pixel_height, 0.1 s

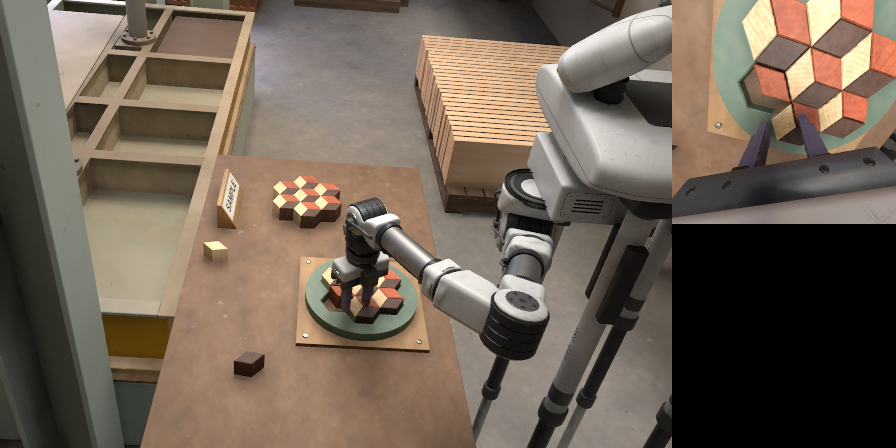R 125 958 1020, 1 100 0, 86 -1 51, 40. Base. Camera 1020, 5 59 80, 100 -9 0

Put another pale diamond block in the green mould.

R355301062500500500505 B500500500
